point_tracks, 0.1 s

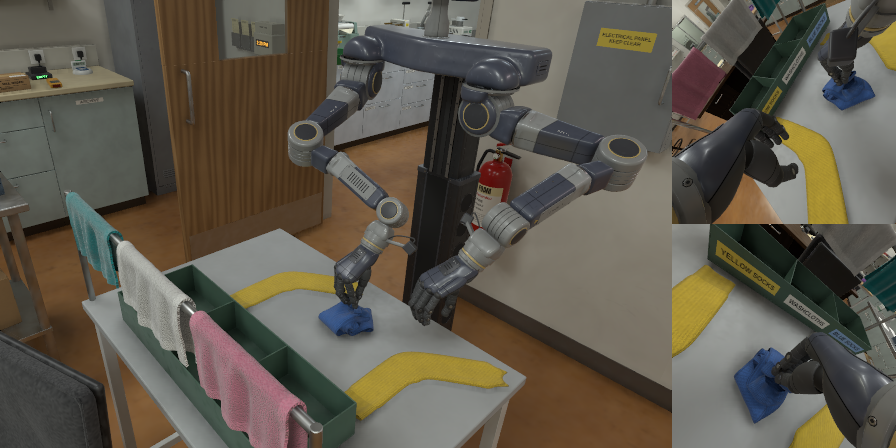R 42 189 1213, -3 89 46, -83 23 -51, 0, tips 15 43 125, 26 49 125, 4 51 126, -13 47 121, -27 49 109. L 204 184 1046, -4 89 46, 98 -6 19, 40, tips 15 -20 125, 21 -74 125, 4 -74 125, -12 -75 121, -27 -77 109. Base. Camera 794, 4 -89 -46
0: (355.0, 258.5, 1.158)
1: (355.7, 299.2, 1.218)
2: (349.0, 301.8, 1.208)
3: (0.015, 0.043, 0.125)
4: (0.026, 0.049, 0.125)
5: (0.004, 0.051, 0.126)
6: (-0.013, 0.047, 0.121)
7: (-0.027, 0.049, 0.109)
10: (439.8, 262.3, 0.990)
11: (445.3, 309.5, 1.051)
12: (418.6, 312.1, 1.040)
13: (0.015, -0.020, 0.125)
14: (0.021, -0.074, 0.125)
15: (0.004, -0.074, 0.125)
16: (-0.012, -0.075, 0.121)
17: (-0.027, -0.077, 0.109)
base: (0.000, 0.000, 0.000)

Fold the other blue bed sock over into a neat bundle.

0: (358.2, 260.7, 1.166)
1: (358.7, 301.0, 1.226)
2: (352.0, 303.6, 1.216)
3: (0.017, 0.066, 0.115)
4: (0.020, 0.037, 0.120)
5: (0.005, 0.044, 0.123)
10: (439.8, 262.3, 0.990)
11: (445.3, 309.5, 1.051)
12: (418.5, 312.1, 1.040)
